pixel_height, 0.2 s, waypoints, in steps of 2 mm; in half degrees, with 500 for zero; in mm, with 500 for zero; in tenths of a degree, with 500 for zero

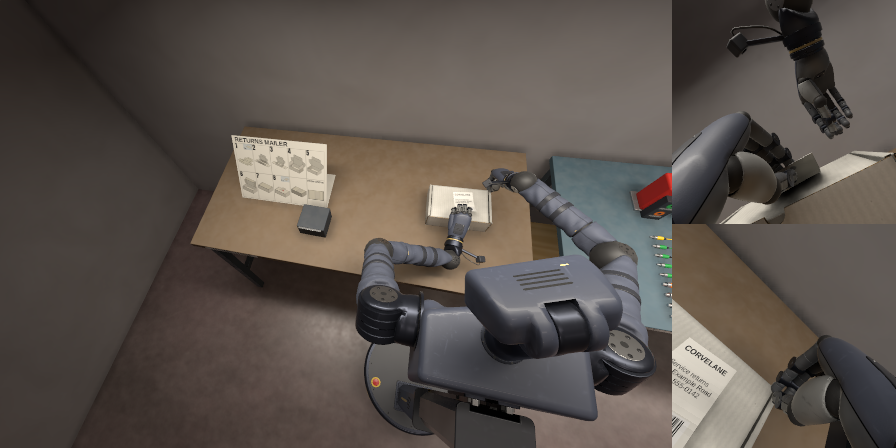R 508 1052 661, 0 100 0, 4 0 100, 0, tips 15 43 123, 21 53 126, 4 50 125, -13 51 121, -28 53 109. L 408 1075 583, 38 43 82, -9 90 -43, 0, tips 15 -40 124, 21 -51 125, 3 -50 125, -12 -52 121, -27 -48 109. Base. Camera 2022, -9 89 45, 99 10 0

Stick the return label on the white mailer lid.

R489188485500500500500t499501499i500498499m500500500l500500500 L466209473500500500500t499489496i500508497m501507496r500500500 B500500500
